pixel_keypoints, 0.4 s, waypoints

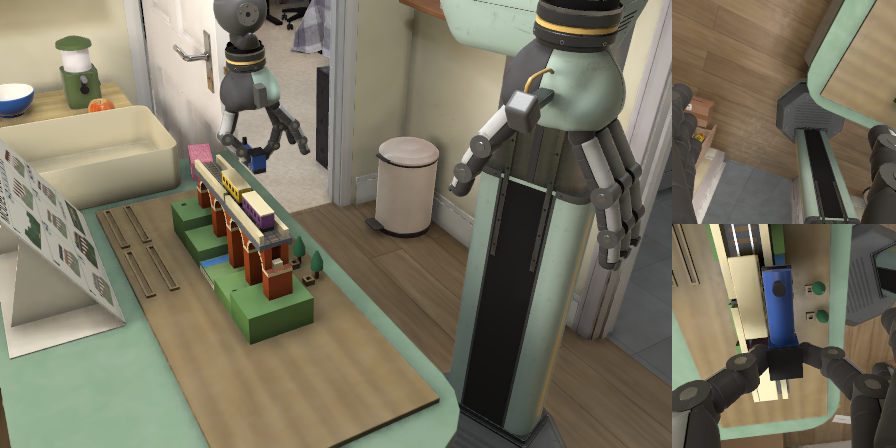R -132 -118 1075, 3 83 55, 88 -28 38, 16, tips 0 -17 144, 23 77 145, 0 16 146, -23 78 145. L 175 -14 570, -2 85 53, -76 -36 54, 126, tips 0 76 145, 23 -74 147, 0 -74 147, -23 -74 147. Base. Camera 729, 2 -85 -53

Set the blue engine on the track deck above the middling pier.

R376270555379372556390367550t500523488i500501500m500463479r500500500 L727275500 B500500500
